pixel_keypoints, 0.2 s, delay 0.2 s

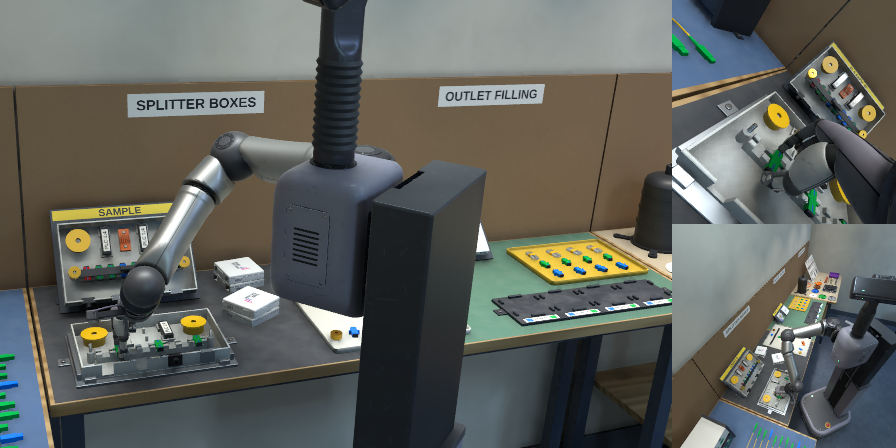R -401 227 1648, -15 91 38, -39 -41 83, 20, tips 12 17 105, 12 61 105, 5 38 53, -8 36 47. Base. Camera 857, 6 -93 -36

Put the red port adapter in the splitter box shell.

R288596500286692498282672501t500495500i500505500m500499506r500499504 B500500500
